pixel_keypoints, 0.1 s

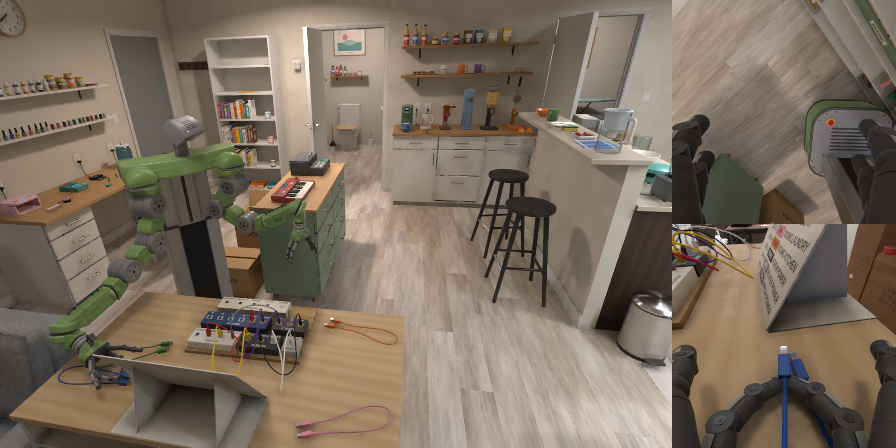R -730 495 1250, 87 48 -14, -36 41 -84, 126, tips 18 -84 143, 18 82 143, -18 9 145, -18 -8 145. L -171 151 1855, 4 90 43, -80 28 -53, 126, tips 18 74 147, 18 -74 147, -18 -74 147, -18 74 147. Base. Camera 1775, -4 -90 -43

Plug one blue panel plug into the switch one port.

R254678491298681487261728487t500501500m500487494r500512494 L463512500453551500477536500
